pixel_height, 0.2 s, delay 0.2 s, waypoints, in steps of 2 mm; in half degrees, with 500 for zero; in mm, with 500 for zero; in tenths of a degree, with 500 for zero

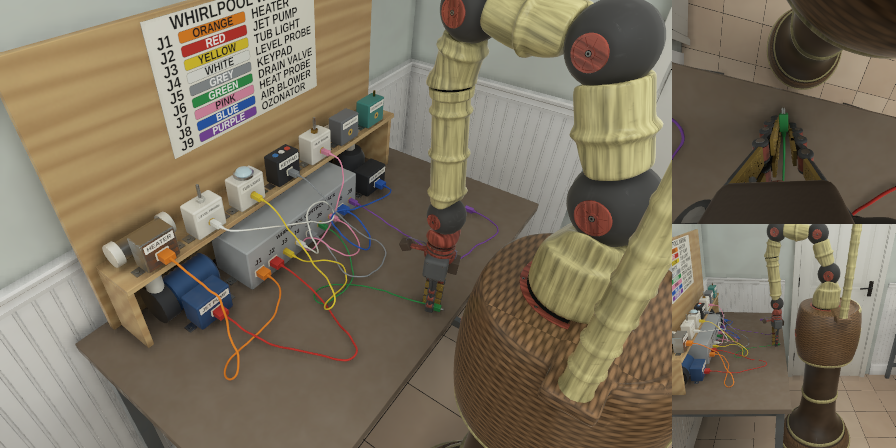R 230 917 798, 0 100 0, -38 0 -93, 13. Base. Camera 1777, 0 64 77, 100 1 0

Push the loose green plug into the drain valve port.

R431296440500500500487 B500500500
